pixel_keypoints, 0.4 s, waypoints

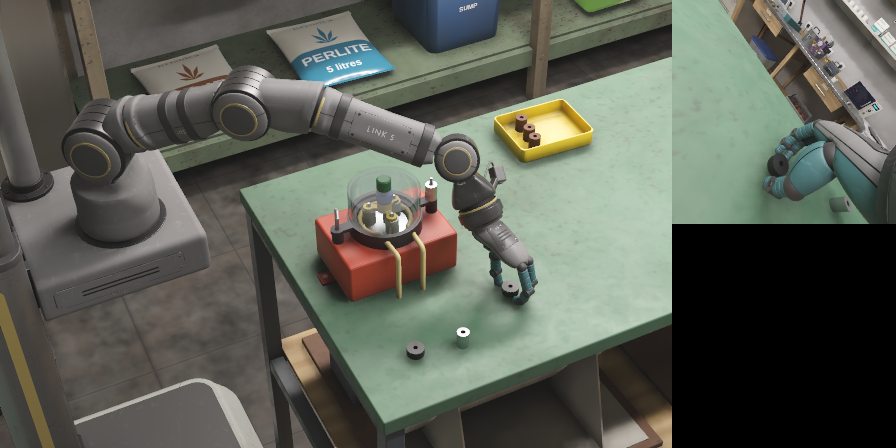R 257 94 1658, 5 76 65, 63 48 -61, 31, tips 12 18 104, 20 61 105, 5 61 105. Base. Camera 1173, -5 -76 -65

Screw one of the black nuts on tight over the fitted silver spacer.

R676503500661583499682604502t500505500i500495500m500495500 B500500500
